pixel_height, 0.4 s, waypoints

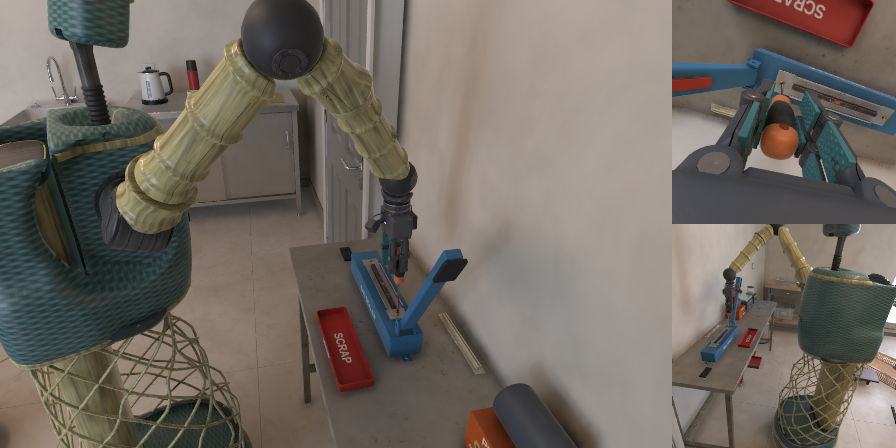R 145 632 973, 2 100 0, -24 0 97, 31. Base. Camera 884, 0 47 88, 100 0 0

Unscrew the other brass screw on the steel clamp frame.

R397264250499396501469 B500500500
